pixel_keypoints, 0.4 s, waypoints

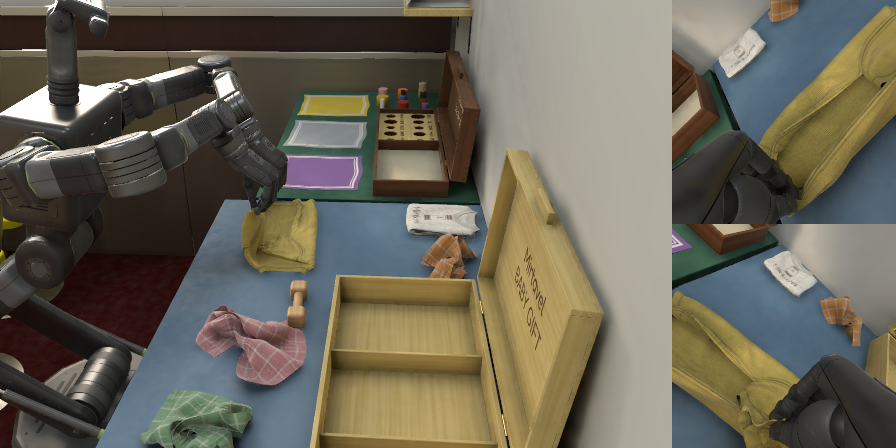R -174 -42 1467, -12 87 47, 99 9 9, 0, tips 13 39 125, 20 50 125, 2 48 125, -13 47 121, -28 49 109. L -173 -86 1686, -12 87 48, -97 -20 12, 0, tips 13 -41 125, 20 -51 126, 3 -51 126, -13 -47 122, -28 -49 109. Base. Camera 1561, -1 -88 -47

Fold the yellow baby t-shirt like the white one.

R447402500436473500444475501t506536482i499481492m503490495r500501501l500500500 L444385499435447499442451500t507465483i499520491m502511494r500500500l500500500 B500500500
